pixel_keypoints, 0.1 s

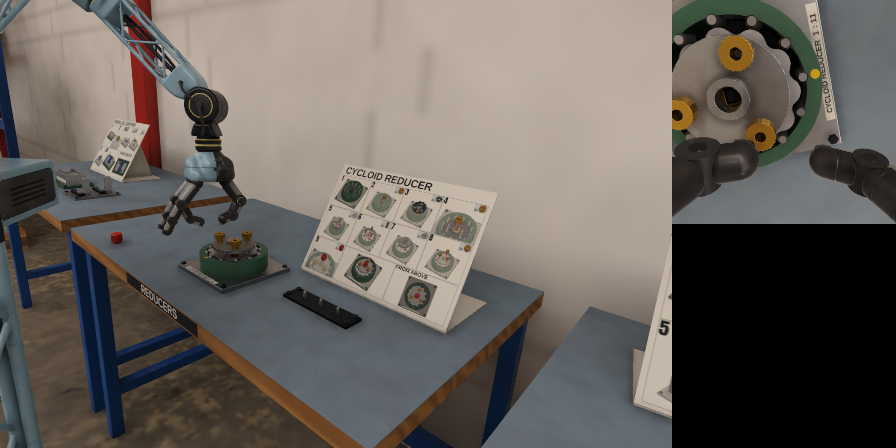R -306 -2 1025, -3 98 22, -86 9 -51, 32, tips 0 -29 158, 30 108 169, 0 27 161, -30 108 169. Camera 432, 5 -96 -29

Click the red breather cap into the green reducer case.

R359430505374500503354505483t500498500i500515489m500502500r500515489
